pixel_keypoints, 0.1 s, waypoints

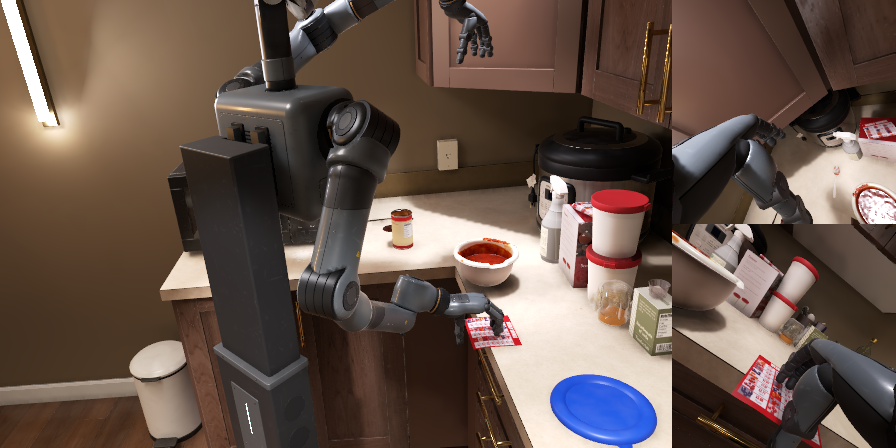R 360 249 1282, 52 77 37, 86 -46 -23, 71, tips 9 -22 117, 25 65 125, 6 66 125, -14 66 121. L 346 -425 1341, 10 92 38, -71 33 -62, 96, tips 17 13 122, 29 -106 123, 6 -107 125, -18 -107 121. Camera 1675, -10 -92 -38

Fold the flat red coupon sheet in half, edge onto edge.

R620606504632667503662642501t501499500i500501500m500497500r500500500 L635172500
